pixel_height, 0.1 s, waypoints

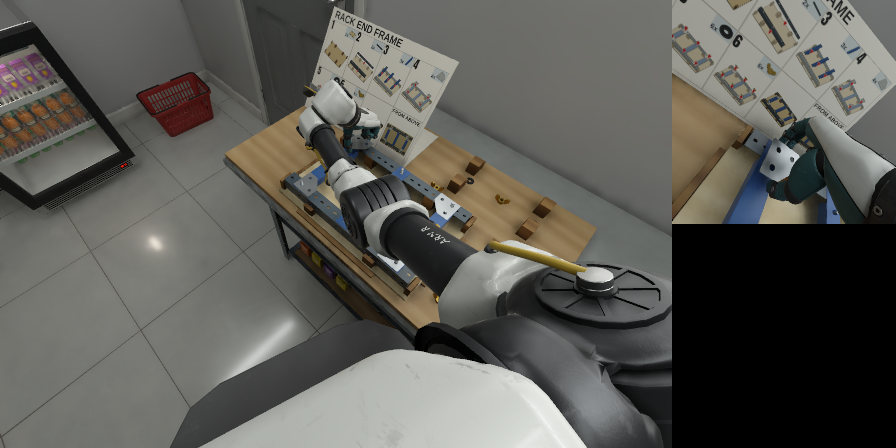R 63 610 662, 3 100 1, 70 -3 72, 56, tips 15 11 124, 24 82 126, 6 82 125, -10 41 59, -21 41 53. Base. Head -26 57. Camera 709, 0 84 54, 100 0 0

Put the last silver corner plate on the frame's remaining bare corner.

R358141097501500500486t500506501i501498500m500497500r500500501l501499501 B501500500 E500499
